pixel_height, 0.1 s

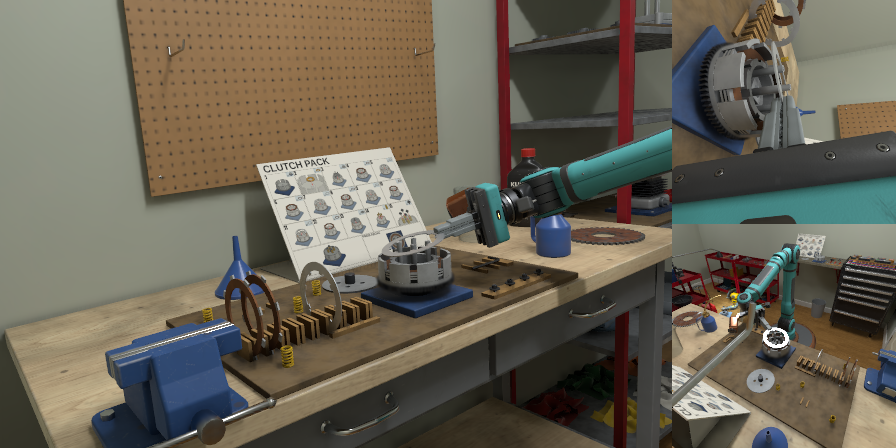R 181 227 1030, -95 23 -23, -22 -97 -5, 1. Camera 361, -1 19 98, 100 8 0

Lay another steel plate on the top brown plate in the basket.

R441232133500500500499
